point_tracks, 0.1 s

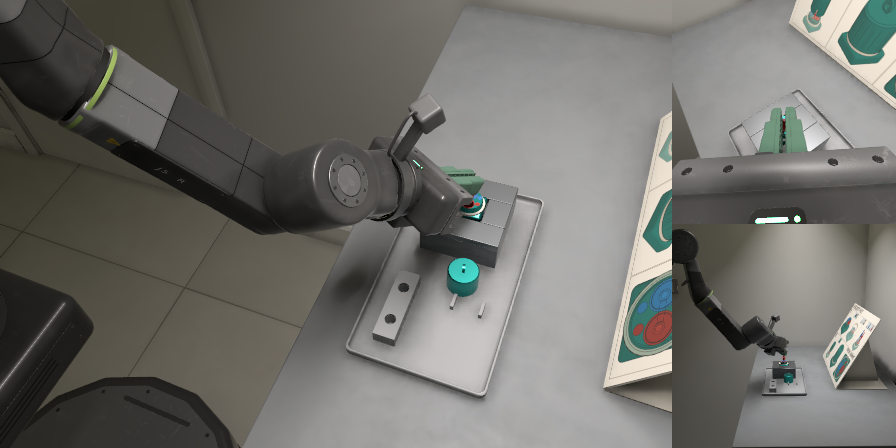R 148 -47 734, 72 -7 69, 58 62 -54, 4. Camera 671, -10 -61 -79
0: (396.8, 183.7, 0.650)
1: (459.4, 175.0, 0.740)
2: (473.8, 187.2, 0.727)

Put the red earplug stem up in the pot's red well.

0: (396.5, 188.9, 0.657)
1: (459.7, 180.5, 0.745)
2: (471.8, 190.9, 0.735)
